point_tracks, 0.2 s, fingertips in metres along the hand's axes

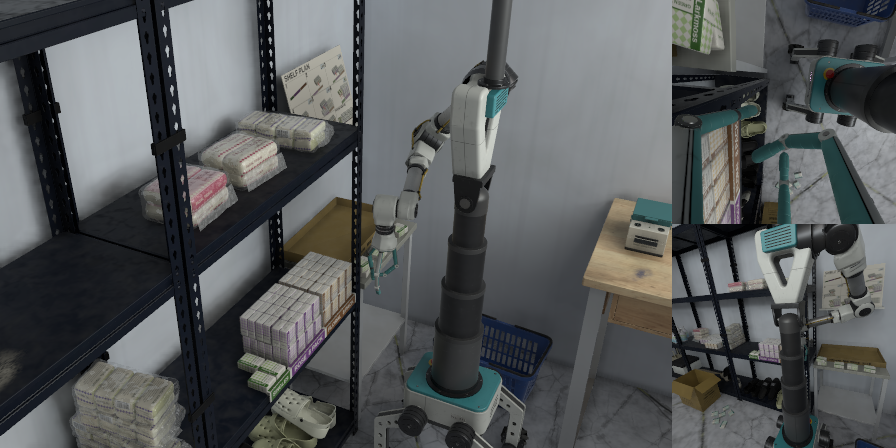R 160 201 2450, 1 88 48, 62 37 -69, 77, tips 0 -49 199, -31 -18 157, -43 25 199. Base. Camera 2117, 0 -87 -49
0: (383.1, 252.1, 2.392)
1: (373.0, 276.5, 2.483)
2: (392.1, 288.8, 2.416)
3 thumb: (0.000, -0.049, 0.199)
4 index: (-0.031, -0.018, 0.157)
5 middle: (-0.043, 0.025, 0.199)
base: (0.000, 0.000, 0.000)

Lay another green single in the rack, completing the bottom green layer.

0: (393.3, 239.0, 2.461)
1: (388.2, 261.7, 2.560)
2: (396.4, 276.4, 2.478)
4 index: (-0.031, -0.017, 0.157)
